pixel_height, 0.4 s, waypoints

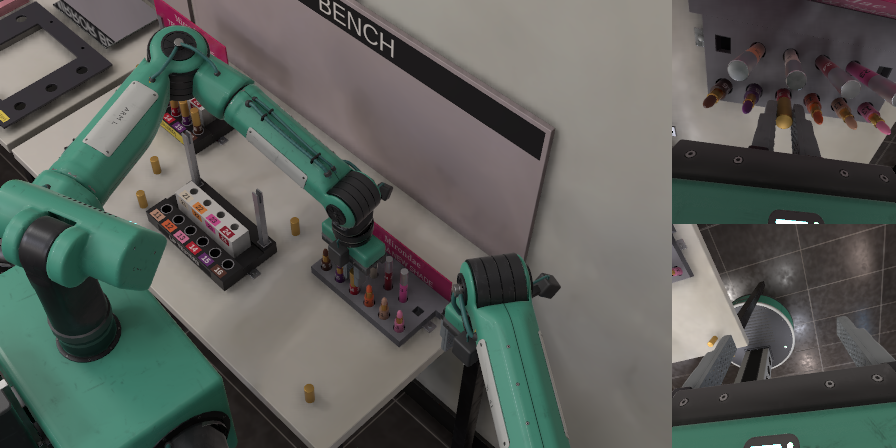R 167 1153 652, 0 100 0, 63 0 -78, 110. L -4 1365 968, 1 100 0, 69 0 -73, 16. Camera 1434, -2 78 62, 100 3 0

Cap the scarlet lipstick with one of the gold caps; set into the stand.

R478369282500500500500 L353282044499500501484
